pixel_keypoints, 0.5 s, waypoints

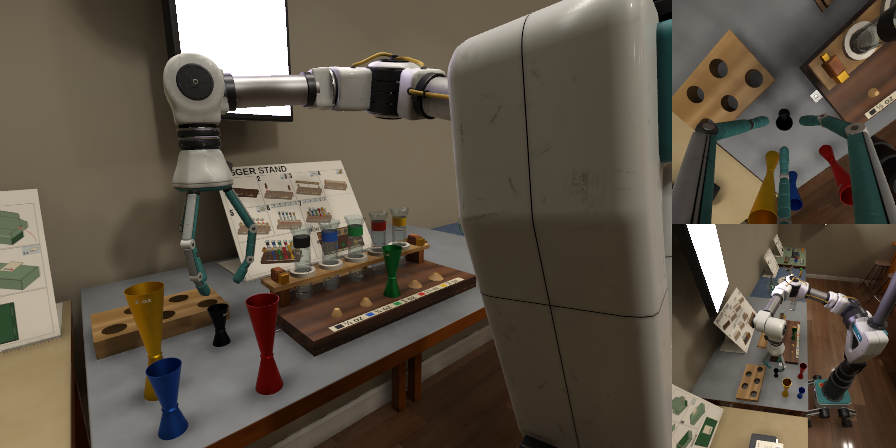R -192 89 564, 3 98 21, 81 9 -58, 54, tips 0 -33 199, 29 17 200, -28 17 200. Base. Camera 308, -3 -98 -21

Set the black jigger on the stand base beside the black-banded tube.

R375522518369622514395637520t500500500i499500500m499499500 B500500500
